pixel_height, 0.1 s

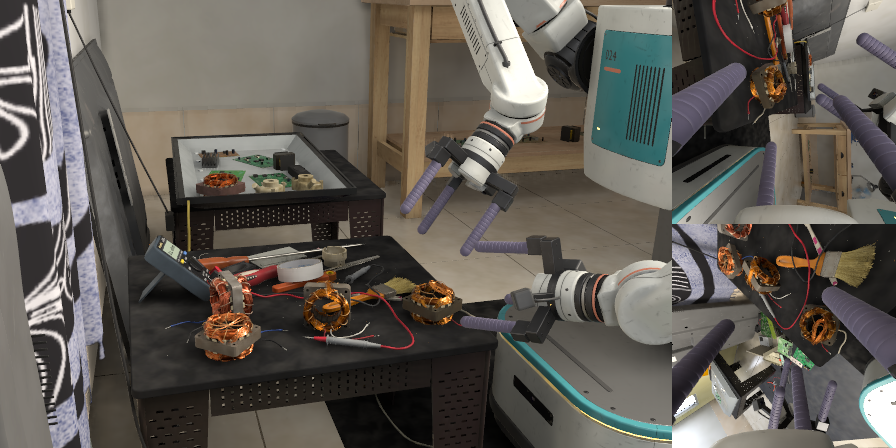R 154 357 1045, -57 76 -31, -8 32 94, 114. L 229 422 956, -67 24 70, -17 -97 17, 114. Camera 504, 0 32 95, 100 -1 0

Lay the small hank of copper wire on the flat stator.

R430216163500500499502 L487288081500500500500
